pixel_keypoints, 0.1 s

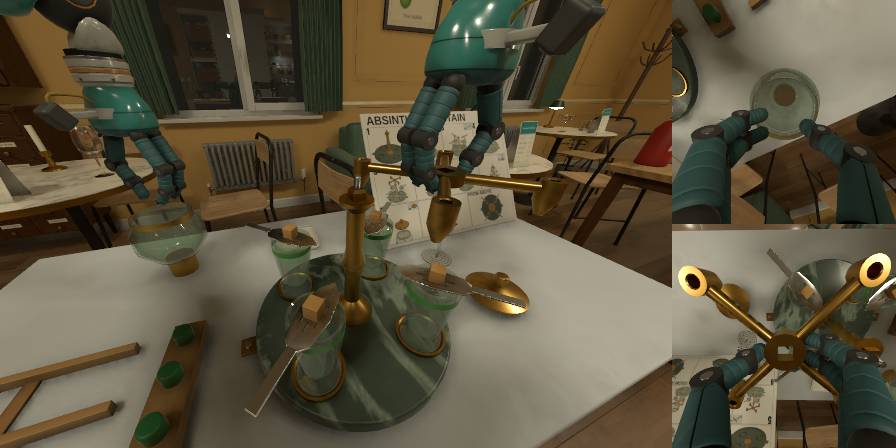R 128 -60 260, 1 86 51, -93 20 -32, 37, tips 0 -27 145, 12 27 147, -12 28 147. L -299 -54 367, 0 87 50, -98 -11 19, 34, tips 0 26 145, 12 -25 147, -12 -25 146. Base. Head 1 30. Camera 301, 0 -87 -50

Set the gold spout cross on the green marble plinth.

R597159385590387405557393421t500516495i500487497m500488497 L286341520305458516335462516t500500500i500500500m500500500 B500500500 E501500
